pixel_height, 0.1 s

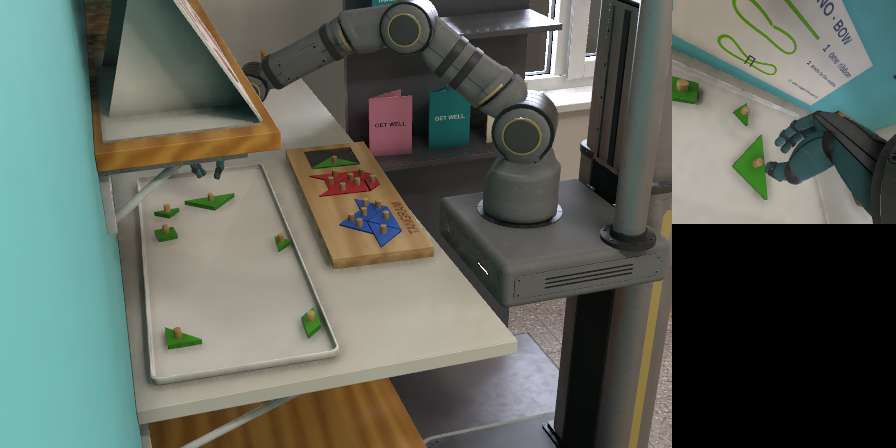R -269 665 1591, 0 100 0, -92 0 39, 23, tips 13 22 104, 20 57 105, 6 57 105. Base. Camera 736, -1 44 90, 100 3 0

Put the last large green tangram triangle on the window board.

R208173069500500500501t500500500i500500500m500500500 B500500500
